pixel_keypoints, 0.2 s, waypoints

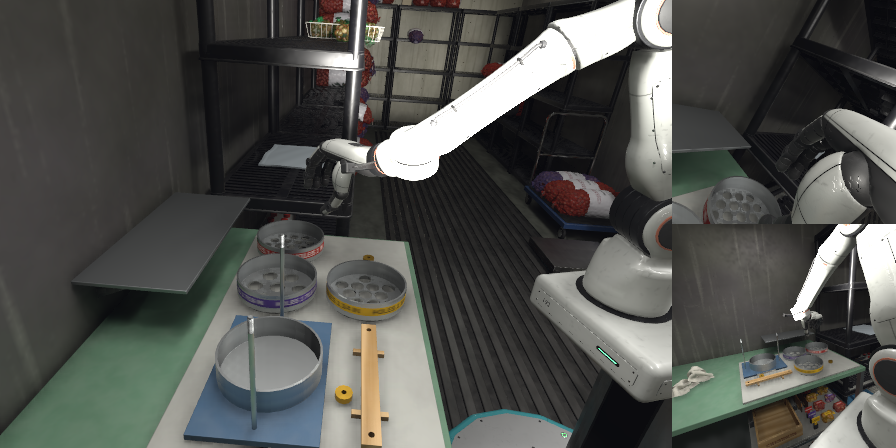R -40 -69 951, -42 63 66, -42 -78 47, 60, tips 22 24 177, 29 105 178, 6 106 178, -17 106 173, -39 128 155. Base. Camera 571, 6 -90 -43

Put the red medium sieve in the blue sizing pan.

R495425534480494535469461528t500506500i500493500m500493500r500493500l500500500 B500500500
